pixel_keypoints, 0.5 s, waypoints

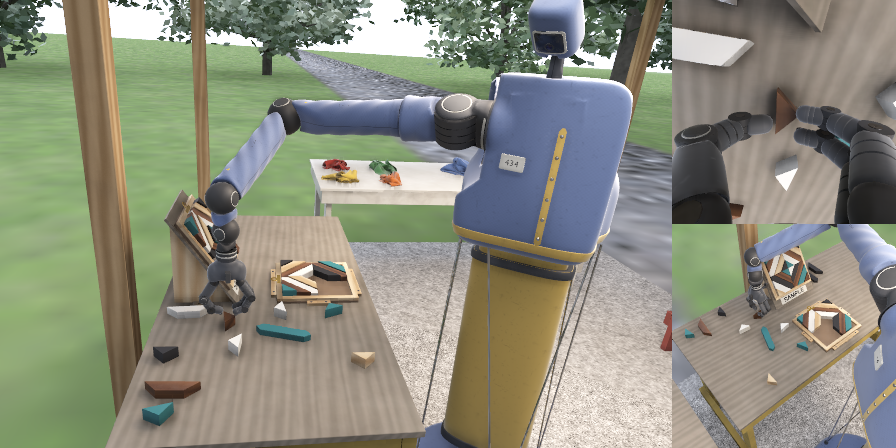R -325 265 1426, -6 93 35, 96 -5 28, 26, tips 0 -25 159, 15 23 161, -15 23 160. Base. Camera 1659, 6 -93 -35

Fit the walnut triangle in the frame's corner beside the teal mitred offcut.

R392582505383636504401634506t500500500i500500500m500500500
